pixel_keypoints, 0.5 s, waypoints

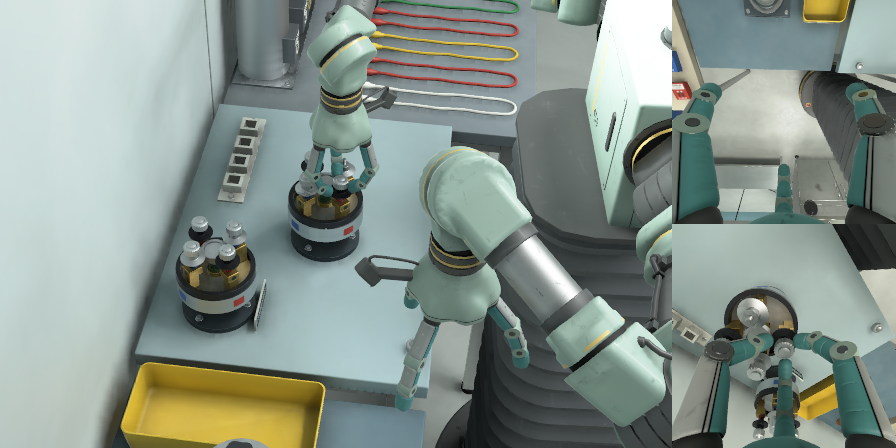R 5 -66 1659, -1 72 70, 14 69 -71, 29, tips 0 -23 146, 19 10 146, -20 13 147. L 120 139 1201, -1 72 70, -40 -64 65, 142, tips 0 82 147, 71 -41 147, -71 -41 147. Base. Camera 1266, 2 -71 -70

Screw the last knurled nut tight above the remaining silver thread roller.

R504341500493423496514444504t500500500i501501500m499498500 L618575500576610500645768500 B500500500
